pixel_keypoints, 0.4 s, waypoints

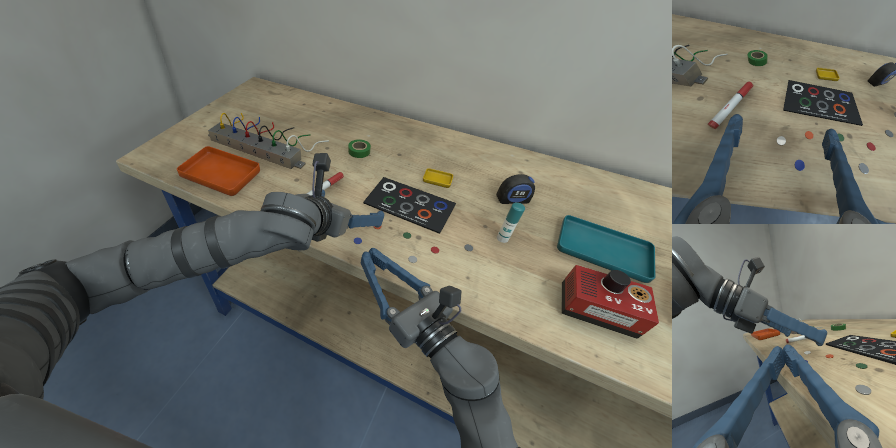R 64 64 660, -55 -67 50, 83 -40 38, 0. L 26 -33 749, 39 -12 91, 88 35 -33, 124. Camera 577, 0 -69 -72

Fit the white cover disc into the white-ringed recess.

R575631523 L489484516535488523492464505
